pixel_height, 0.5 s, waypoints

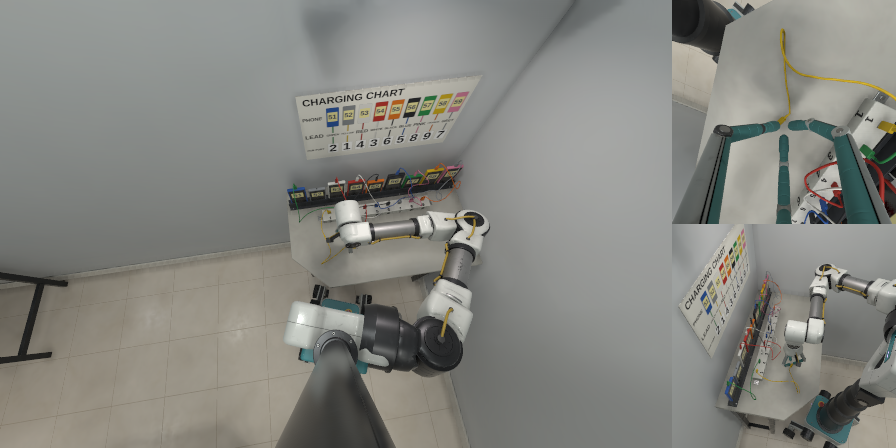R 56 1002 305, 7 100 0, -4 1 100, 15, tips 0 -14 199, 12 7 200, -12 7 199. Base. Camera 1078, 0 93 36, 100 0 0

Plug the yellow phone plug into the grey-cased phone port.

R352240056508559492501t500499500i500500500m500500500 B500500500
